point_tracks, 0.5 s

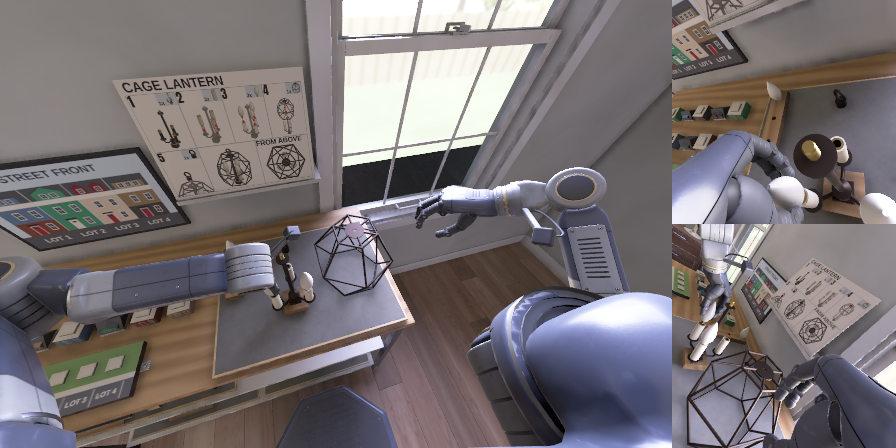R 222 8 525, -32 53 79, -86 -51 0, 36, tips 15 21 124, 23 72 125, 6 72 125, -10 40 66, -21 39 59. L -165 157 560, 22 66 72, 76 34 -55, 28, tips 15 -26 124, 24 -69 126, 6 -69 125, -10 -42 56, -22 -41 51. Base. Camera 706, 0 -68 -74
0: (470.2, 194.2, 0.431)
1: (439.9, 232.6, 0.525)
2: (419.5, 220.5, 0.525)
3: (0.015, 0.021, 0.124)
4: (0.023, 0.072, 0.125)
5: (0.006, 0.072, 0.125)
6: (-0.010, 0.040, 0.066)
7: (-0.021, 0.039, 0.059)
10: (244.7, 259.4, 0.474)
11: (274.8, 290.5, 0.547)
12: (263.3, 281.0, 0.573)
13: (0.015, -0.026, 0.124)
14: (0.024, -0.069, 0.126)
15: (0.006, -0.069, 0.125)
16: (-0.010, -0.042, 0.056)
17: (-0.022, -0.041, 0.051)
base: (0.000, 0.000, 0.000)

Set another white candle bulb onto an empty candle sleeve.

0: (470.2, 194.2, 0.431)
1: (439.9, 232.6, 0.525)
2: (419.5, 220.6, 0.525)
3: (0.016, 0.021, 0.124)
7: (-0.022, 0.040, 0.059)
10: (245.9, 261.5, 0.480)
11: (273.7, 290.5, 0.557)
12: (265.7, 283.9, 0.575)
13: (0.016, -0.040, 0.121)
14: (0.023, -0.062, 0.124)
15: (0.006, -0.062, 0.123)
17: (-0.021, -0.041, 0.051)
